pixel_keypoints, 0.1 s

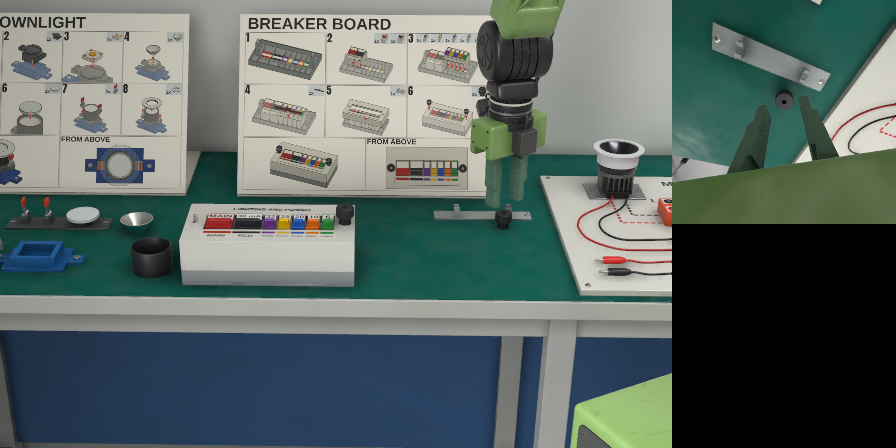R 258 -33 1716, 0 90 43, 82 -24 51, 37. Base. Camera 744, 0 -90 -43

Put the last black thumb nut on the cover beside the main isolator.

R670358501651475501679462501 B500500500
